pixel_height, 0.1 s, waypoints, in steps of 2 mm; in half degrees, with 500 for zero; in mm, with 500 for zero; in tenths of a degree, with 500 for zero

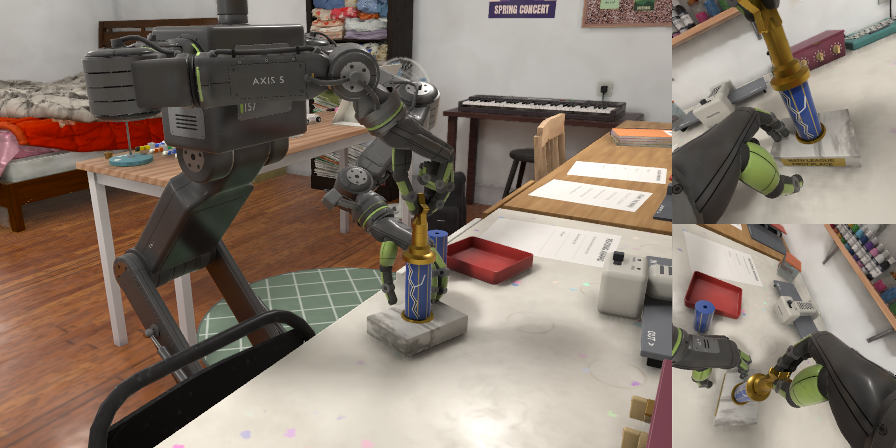R 120 249 815, 1 100 1, 97 -1 23, 3, tips 15 38 124, 24 57 125, 8 56 125, -10 42 56, -22 42 51. L 119 422 872, 7 92 -39, -84 27 47, 58, tips 15 -11 124, 24 -83 126, 6 -84 125, -10 -40 66, -22 -39 60. Base. Camera 1211, -1 32 95, 100 2 0

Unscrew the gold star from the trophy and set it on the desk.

R419204481500500500501t500498500i499502500m500502500r501499501l500500500 L411296393501500501501t500500500i500500500m500499501r500500500l500500500 B500500500
